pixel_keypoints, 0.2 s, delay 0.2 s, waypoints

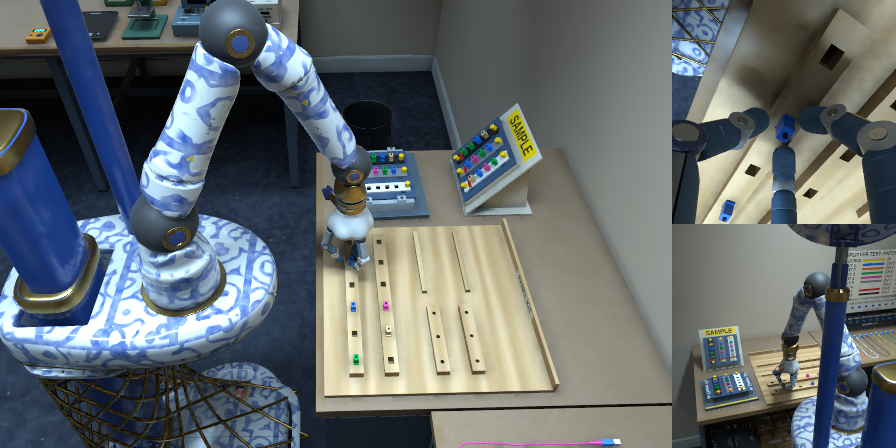R 30 70 1222, 1 71 71, 100 -3 1, 26, tips 0 -21 146, 18 10 147, -19 11 146. Base. Camera 962, -1 -70 -71

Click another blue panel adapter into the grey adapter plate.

R514487500506548500521547500t500509500i492496500m506496500 B500500500
